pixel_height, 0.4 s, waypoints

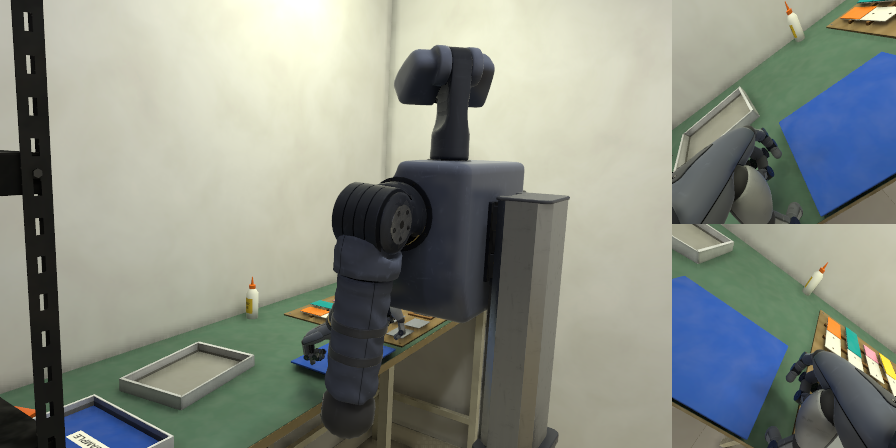R 154 538 1460, -6 100 -8, -82 0 57, 39, tips 15 10 116, 15 85 117, 6 44 74, -10 40 66, -21 39 60. L -12 538 1232, 6 100 7, 80 0 -60, 39, tips 15 -10 115, 15 -85 116, 6 -44 74, -10 -40 67, -22 -39 59. Base. Camera 583, 0 15 99, 100 -3 0

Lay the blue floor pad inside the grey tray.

R382344016500500500499t500500500i500500500m500500500r499500500l500500500 L324376016500500500501t499501500m500500501r500500500l500500500 B500500500
